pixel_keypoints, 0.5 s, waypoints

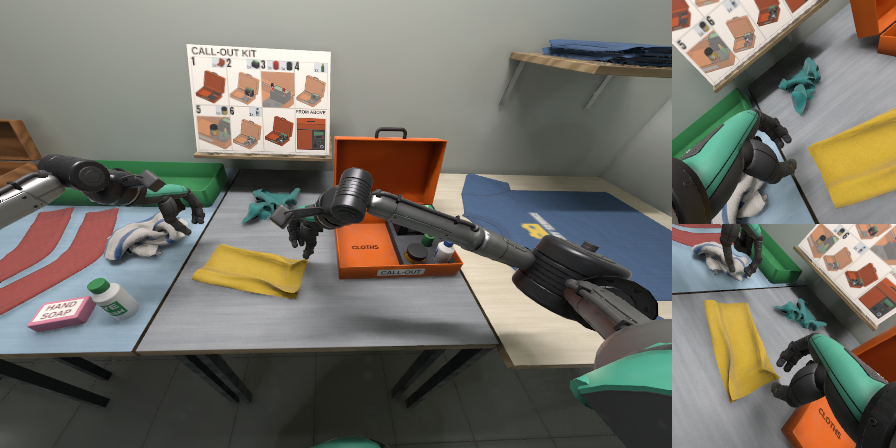R -75 53 502, -16 78 60, -53 -58 61, 24, tips 15 27 125, 24 67 125, 6 67 125, -10 40 66, -21 40 59. L -350 1 543, 9 76 65, -14 66 -74, 25, tips 15 -27 124, 23 -66 125, 6 -66 125, -10 -41 66, -22 -39 60. Base. Head -16 33. Camera 1278, 4 -75 -66

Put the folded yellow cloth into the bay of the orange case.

R457466517463545508447521517t500492500i500508501m500508500r500500500l500500500 L335449462353524474373499485t500507500i500492500m500492500r500500500l501500499 B500500500 E500500
